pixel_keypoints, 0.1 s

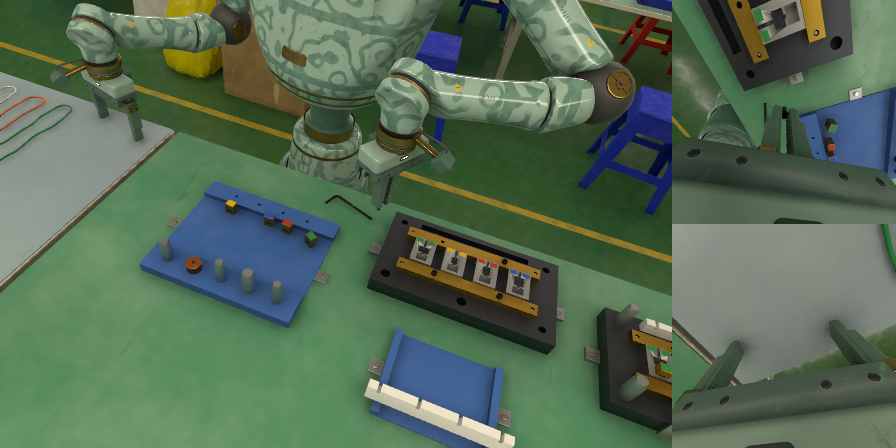R -476 -222 1008, -10 68 73, -80 -49 35, 110. L 79 -45 796, -11 68 73, -79 38 -48, 8. Base. Camera 644, 11 -68 -73

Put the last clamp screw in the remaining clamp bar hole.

R271274500 L582386495562472497569465494 B500500500
